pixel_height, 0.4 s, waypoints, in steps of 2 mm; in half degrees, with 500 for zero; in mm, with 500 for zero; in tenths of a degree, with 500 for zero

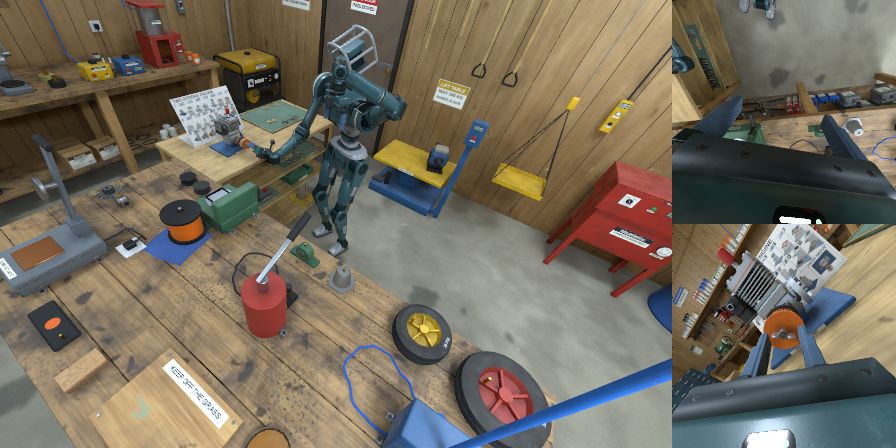R -436 947 1634, -81 -1 58, 48 57 67, 38. L 53 536 1203, -1 100 0, 57 0 -82, 110. Base. Camera 1887, 8 69 72, 99 -12 0

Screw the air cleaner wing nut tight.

R251143474553500462462 L333120676 B500500500
